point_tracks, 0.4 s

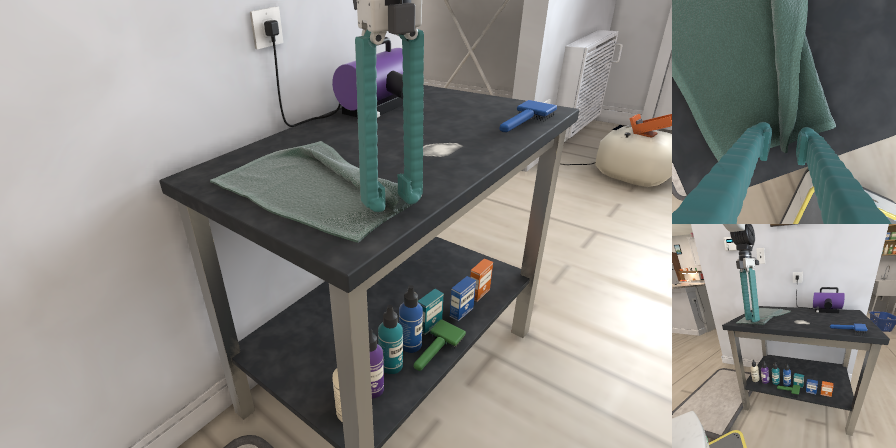R 95 -55 813, 7 86 51, 94 -23 25, 37. Camera 1202, -7 -85 -51
0: (389.7, 123.2, 0.752)
1: (375.3, 194.3, 0.806)
2: (405.6, 187.3, 0.821)

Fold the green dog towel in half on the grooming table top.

0: (389.7, 129.4, 0.757)
1: (375.4, 199.6, 0.811)
2: (405.4, 192.5, 0.826)
